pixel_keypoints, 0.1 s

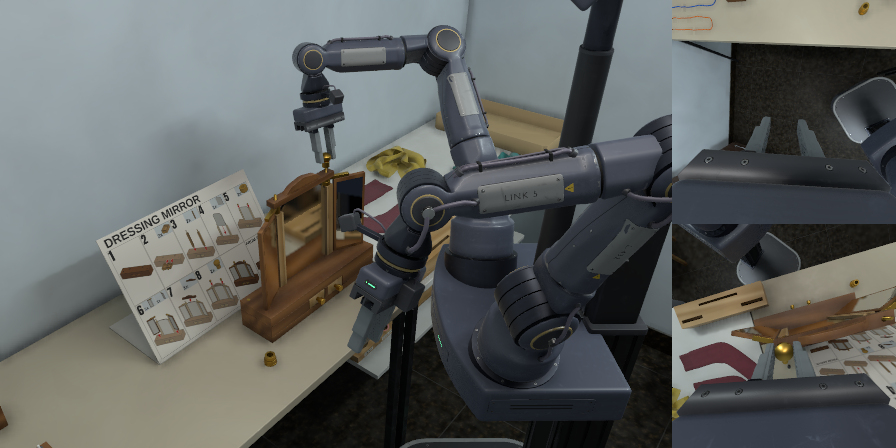R -25 -159 1435, 15 92 36, -77 34 -55, 25. L 43 161 878, -32 86 39, 57 -15 81, 38. Base. Camera 983, 0 -84 -54

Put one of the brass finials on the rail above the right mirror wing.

R480324501492398497485402506 L558562500539658500518676500
